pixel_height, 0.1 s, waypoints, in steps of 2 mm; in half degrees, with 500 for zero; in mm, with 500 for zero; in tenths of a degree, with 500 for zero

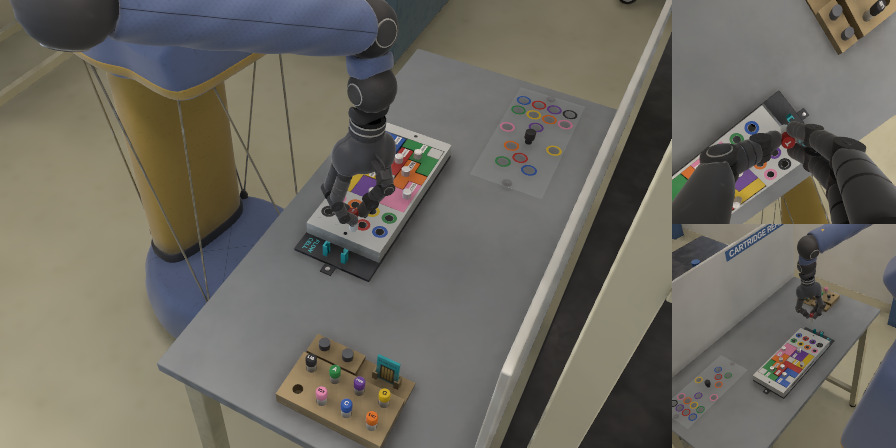R 44 923 882, -6 100 -3, -94 -7 -34, 5, tips 0 -14 176, 15 12 177, -15 15 178. Base. Camera 1916, 1 74 68, 100 -1 0

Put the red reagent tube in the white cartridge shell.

R363196491502500500495t500510496i500494498m500490496 B500501500
